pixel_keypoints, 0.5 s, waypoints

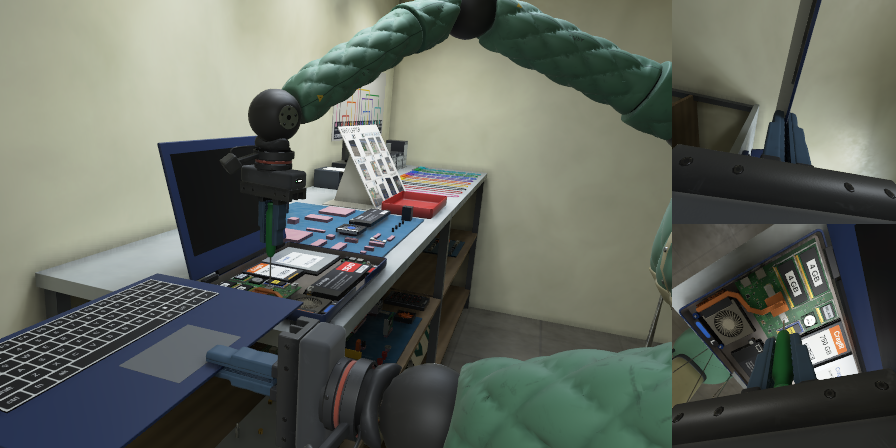R -113 22 893, -6 97 23, -82 -18 54, 17. L -113 135 500, -93 -13 35, 5 -97 -23, 3. Base. Camera 343, 6 -97 -23

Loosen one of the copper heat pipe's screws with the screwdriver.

R437419501441521514429521488 L496747501386689503386714501 B500499500
